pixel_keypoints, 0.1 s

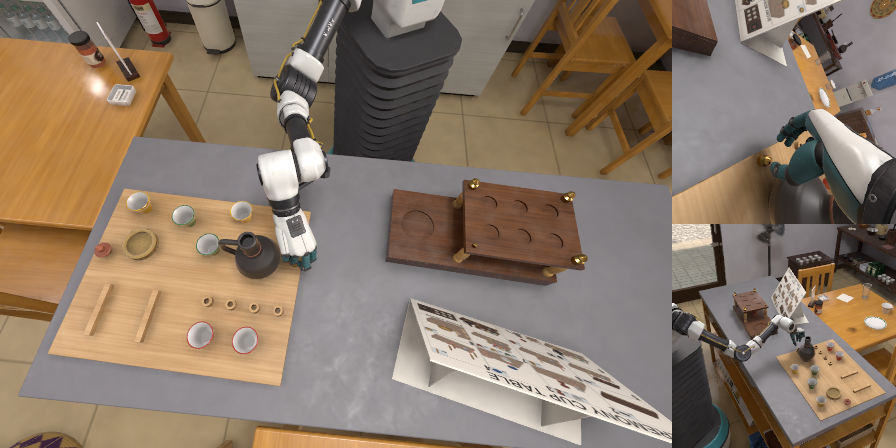R -90 69 741, -21 49 85, 50 80 -33, 32, tips 15 23 125, 24 70 125, 6 71 125, -10 40 66, -22 40 59. Base. Camera 791, 3 -40 -91

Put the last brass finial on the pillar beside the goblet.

R463511523453534517461557520t500500500i500501500m500500500r500500500l501500500 B500500500
